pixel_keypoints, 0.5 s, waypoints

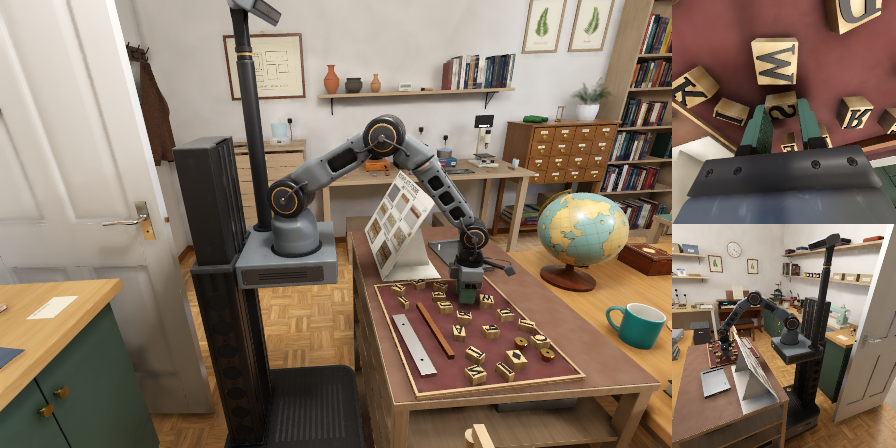R 363 198 905, 4 93 37, -15 37 -91, 33. Base. Camera 574, -3 -93 -38

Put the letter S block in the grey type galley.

R633516522624567517631579525
